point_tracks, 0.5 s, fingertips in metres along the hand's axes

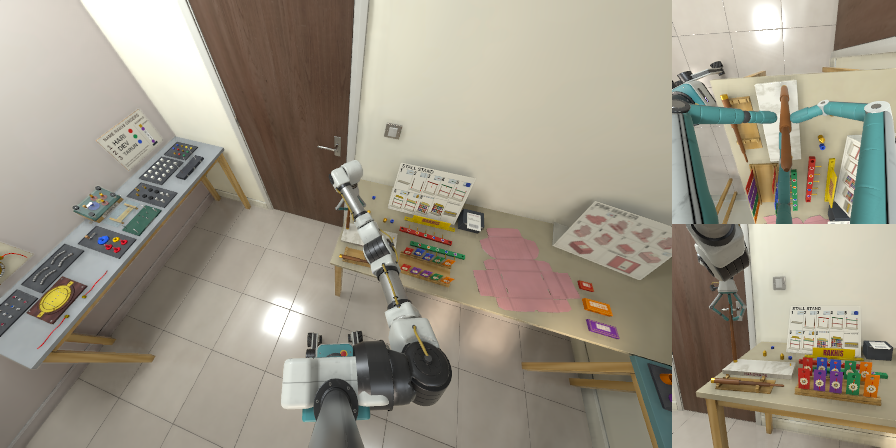R 71 -73 1203, 1 52 85, 78 -54 33, 20, tips 0 -17 167, 14 8 167, -14 9 167. Base. Camera 1197, 0 -53 -85
0: (349.3, 195.3, 1.101)
1: (345.3, 211.3, 1.196)
2: (351.0, 207.4, 1.209)
3 thumb: (0.000, -0.017, 0.167)
4 index: (0.014, 0.008, 0.167)
5 middle: (-0.014, 0.009, 0.167)
base: (0.000, 0.000, 0.000)

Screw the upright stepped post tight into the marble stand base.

0: (349.3, 195.2, 1.100)
1: (349.4, 212.3, 1.192)
2: (347.0, 206.3, 1.213)
3 thumb: (0.000, -0.017, 0.168)
4 index: (0.015, 0.009, 0.168)
5 middle: (-0.014, 0.008, 0.167)
